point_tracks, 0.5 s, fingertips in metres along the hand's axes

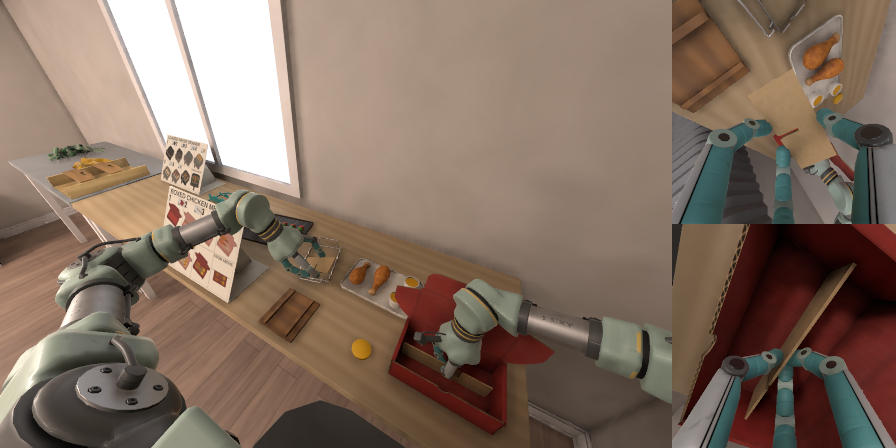R 272 350 578, -2 83 56, 52 -47 72, 1, tips 0 -9 146, 7 5 145, -5 5 146. L -65 124 647, 57 67 47, 42 -74 53, 48, tips 0 49 148, 19 -13 147, -20 -13 148. Base. Head 30 35. Camera 664, 0 -82 -58
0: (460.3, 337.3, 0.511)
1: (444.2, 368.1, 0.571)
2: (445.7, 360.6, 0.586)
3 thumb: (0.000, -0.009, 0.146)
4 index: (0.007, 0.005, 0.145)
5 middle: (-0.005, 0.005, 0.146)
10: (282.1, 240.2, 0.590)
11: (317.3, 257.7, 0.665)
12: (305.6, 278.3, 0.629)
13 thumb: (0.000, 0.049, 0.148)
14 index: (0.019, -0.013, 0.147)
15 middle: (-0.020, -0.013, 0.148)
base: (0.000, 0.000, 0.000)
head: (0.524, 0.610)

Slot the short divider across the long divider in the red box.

0: (459.7, 337.9, 0.513)
1: (443.7, 368.5, 0.572)
2: (445.2, 361.2, 0.587)
3 thumb: (0.000, 0.003, 0.140)
4 index: (-0.002, -0.001, 0.139)
5 middle: (0.007, -0.004, 0.138)
10: (282.1, 240.2, 0.590)
11: (316.1, 259.8, 0.661)
12: (307.0, 275.9, 0.633)
13 thumb: (0.000, 0.042, 0.148)
14 index: (0.018, -0.009, 0.146)
15 middle: (-0.018, -0.009, 0.146)
head: (0.521, 0.610)
